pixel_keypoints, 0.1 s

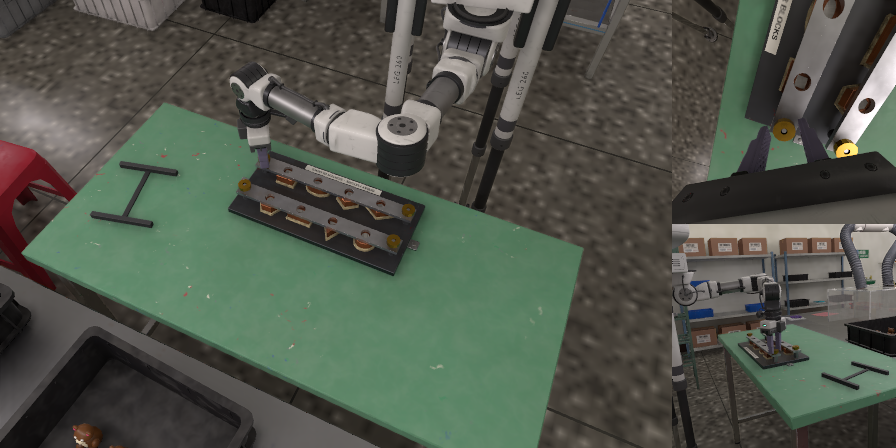R -173 -163 1290, 2 58 82, 14 81 -57, 39. Base. Camera 1023, 0 -58 -81

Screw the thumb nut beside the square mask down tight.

R418323474 B500500500
